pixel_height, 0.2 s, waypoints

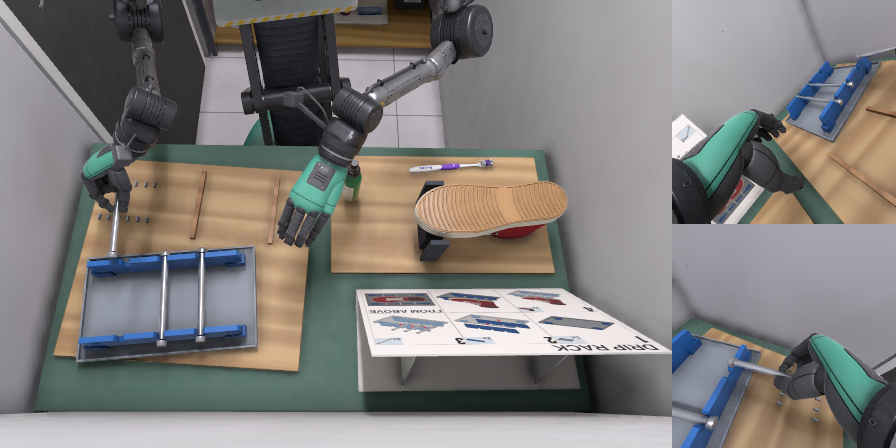R -388 800 340, 0 89 -46, -100 1 1, 0, tips 15 39 125, 15 61 125, 7 45 64, -10 43 57, -22 42 52. L -48 766 309, -20 97 -16, 43 24 87, 75, tips 15 -2 125, 21 -92 126, 4 -92 126, -12 -92 122, -27 -90 109. Base. Camera 911, 2 93 36, 100 -3 0

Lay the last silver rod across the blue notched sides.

R109231118499496500500t501512496i502488496m500500500r500501499l500500500 L297216145500500500501t500500500i500500500r500500500l499497499 B500500500
